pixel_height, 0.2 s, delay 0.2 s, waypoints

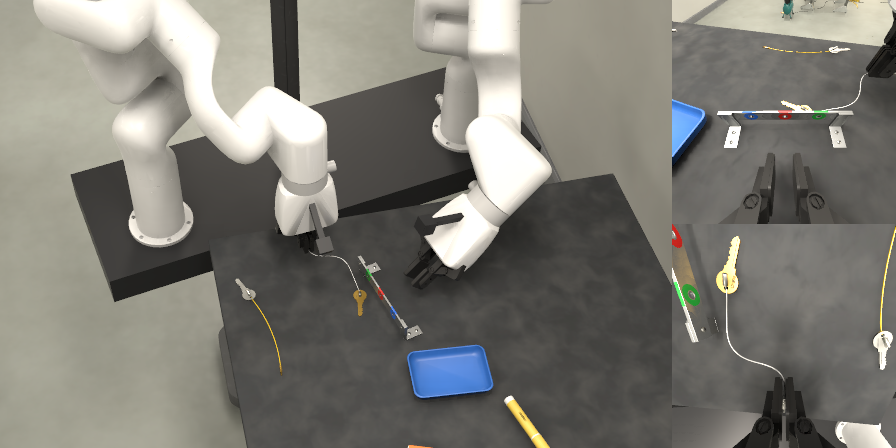R -44 1497 1249, 1 100 0, -94 0 -34, 3. L 154 1509 1184, -65 68 -33, -45 1 89, 18. Camera 1560, 0 76 65, 100 0 0

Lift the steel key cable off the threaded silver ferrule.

R300231110500536501498 L421270051
